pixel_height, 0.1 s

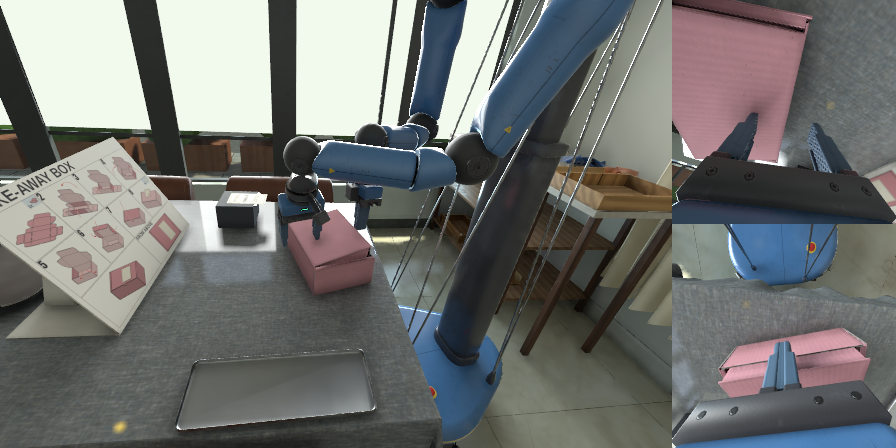R 90 390 716, -1 100 -1, 39 0 -92, 0. L -62 393 645, -4 97 25, -93 6 -37, 70. Base. Camera 489, 3 48 88, 100 -7 0

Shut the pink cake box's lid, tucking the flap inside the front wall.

R359213111497499508515 L300234100500500501490 B500500500
